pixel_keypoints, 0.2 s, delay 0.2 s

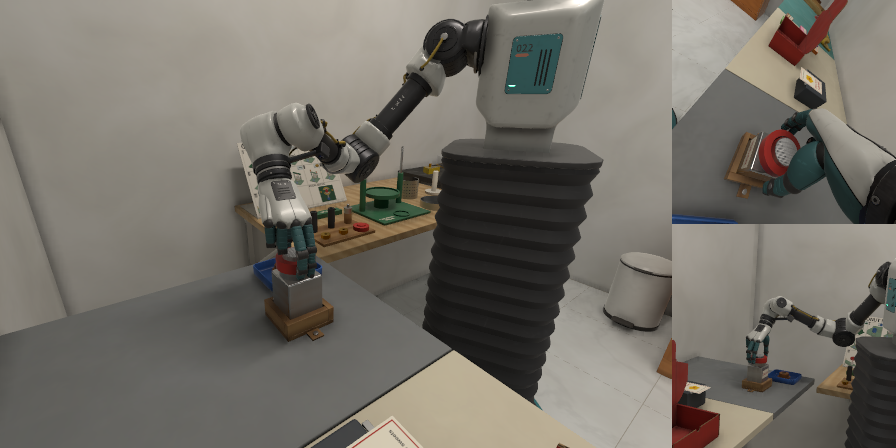R -70 60 579, -2 93 36, 43 33 -84, 83, tips 15 -2 125, 24 96 126, 6 96 126, -10 40 66, -21 39 59. Camera 387, 1 -94 -35

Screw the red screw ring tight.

R457450498441541457478557540t500512500i500488500m500488500r500500500l499500499
